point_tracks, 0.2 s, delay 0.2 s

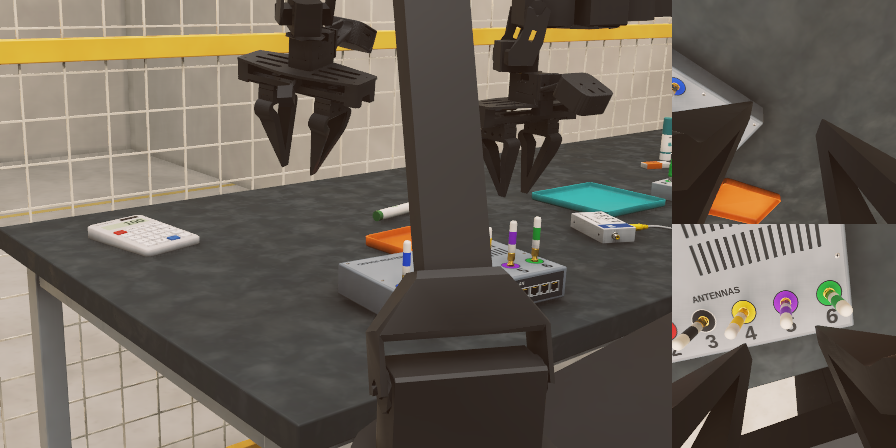R 215 -46 1069, -2 96 27, 83 -14 55, 36. L -38 -71 968, -5 90 43, -85 -27 46, 36. Camera 376, 2 -97 -26
0: (522.8, 83.8, 1.037)
1: (498.1, 187.2, 1.054)
2: (531.4, 181.9, 1.084)
10: (304.3, 48.8, 0.915)
11: (279.2, 151.7, 0.980)
12: (321.6, 163.9, 0.955)

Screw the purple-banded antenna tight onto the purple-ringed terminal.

0: (520.1, 98.8, 1.043)
1: (512.0, 204.0, 1.050)
2: (513.6, 193.1, 1.102)
10: (304.3, 48.8, 0.916)
11: (279.1, 151.8, 0.980)
12: (321.6, 164.0, 0.955)
